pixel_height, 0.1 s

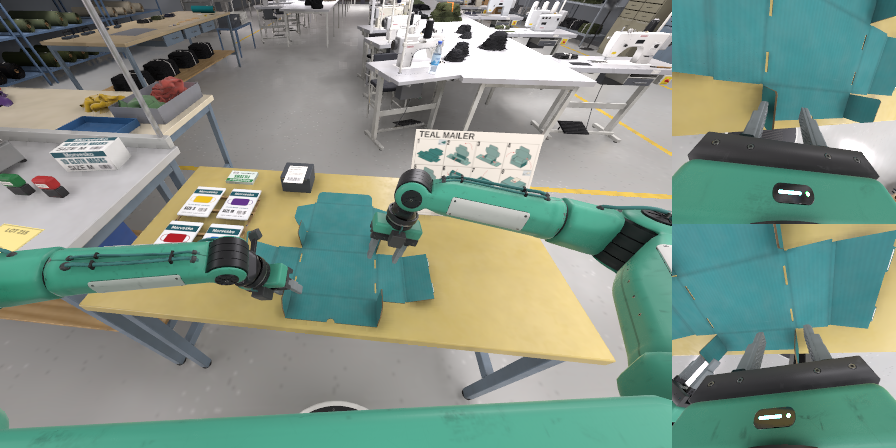R 123 521 381, -18 98 -9, 98 17 -11, 57. L -121 565 306, 39 90 20, 92 -37 -14, 47. Base. Camera 646, 0 72 69, 100 0 0

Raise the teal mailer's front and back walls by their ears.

R381240121482498495510 L285289080517496508497 B500500500
